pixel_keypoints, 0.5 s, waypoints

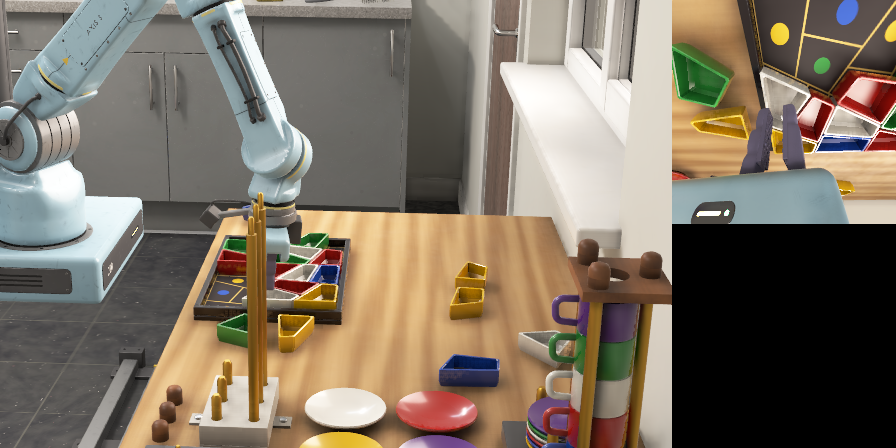R -101 78 1661, -9 94 33, -11 -34 94, 13. Base. Camera 678, 1 -95 -33

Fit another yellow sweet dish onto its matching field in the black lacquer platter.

R457494454466617459447610451 B500499500
